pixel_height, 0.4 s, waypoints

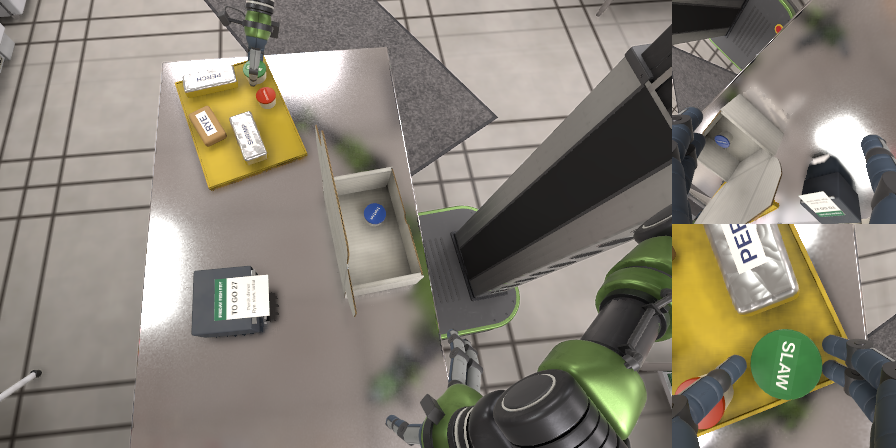R -200 727 680, -26 96 -11, -2 11 99, 63, tips 0 -41 146, 12 40 147, -12 39 147. L 131 562 -31, -2 94 34, -64 25 -73, 126, tips 0 75 145, 12 -74 147, -12 -74 147. Base. Camera 764, 0 94 35, 100 -1 0

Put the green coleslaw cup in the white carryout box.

R254069033500500500486t500508500i500493500m500493500 L427382202 B500500500
